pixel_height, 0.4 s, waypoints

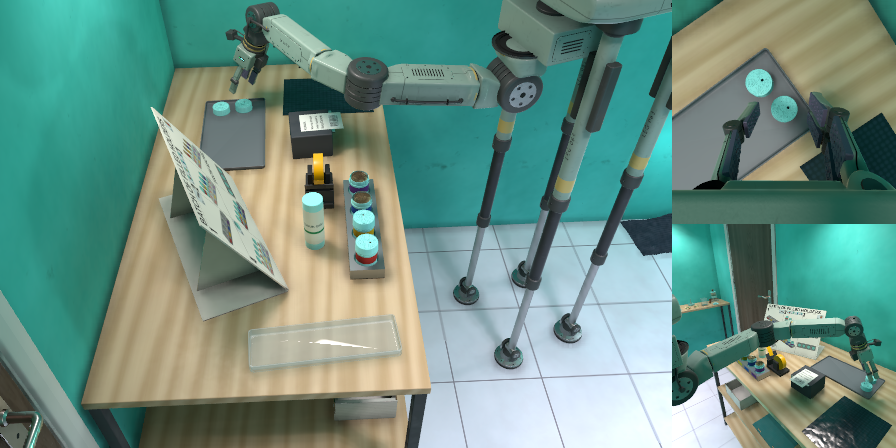R -287 933 1540, -36 90 23, 53 0 85, 62. Base. Camera 1031, -1 70 71, 100 2 0

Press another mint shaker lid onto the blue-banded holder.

R241089068500500501500 B500500500
